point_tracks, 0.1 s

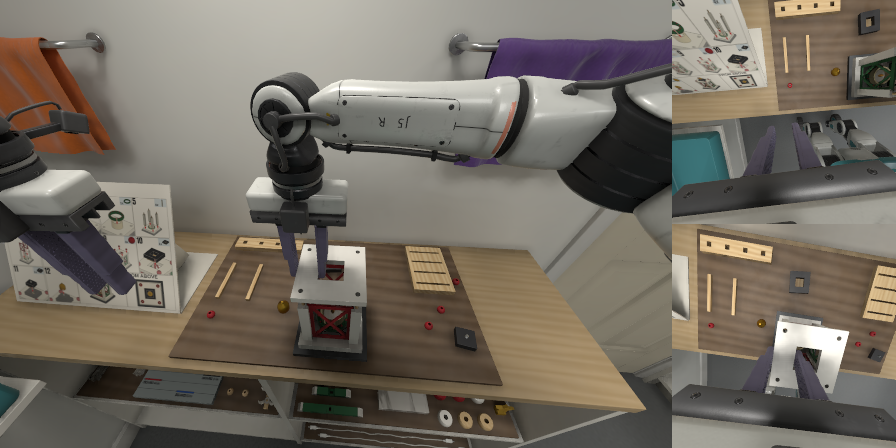R -49 77 415, 0 77 64, 100 4 -6, 37. L -322 83 336, 0 77 64, 100 1 -1, 31. Base. Head 4 40. Camera 1377, 0 -77 -64
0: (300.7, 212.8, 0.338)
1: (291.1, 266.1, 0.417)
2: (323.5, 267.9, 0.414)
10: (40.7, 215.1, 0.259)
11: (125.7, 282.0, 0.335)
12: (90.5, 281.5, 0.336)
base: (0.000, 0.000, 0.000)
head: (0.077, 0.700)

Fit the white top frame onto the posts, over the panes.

0: (301.0, 213.3, 0.339)
1: (294.0, 266.6, 0.417)
2: (321.1, 268.0, 0.414)
10: (40.9, 215.1, 0.259)
11: (125.9, 282.0, 0.336)
12: (90.7, 281.5, 0.336)
head: (0.078, 0.700)
